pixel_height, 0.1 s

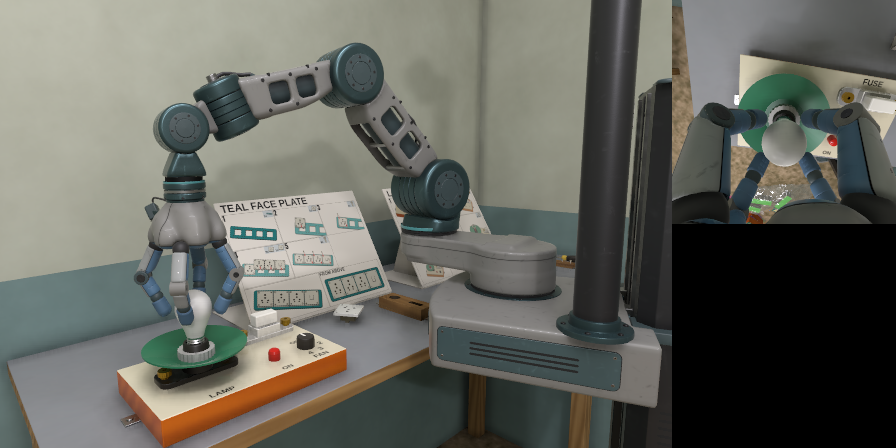R -223 225 679, 0 100 0, 100 0 8, 62, tips 0 -41 157, 41 0 157, 0 41 157, -41 0 157. Base. Camera 374, 0 15 99, 100 2 0

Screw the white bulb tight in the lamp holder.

R191303150500500500492t500504500i496500500m500496500r504500500 B500500500
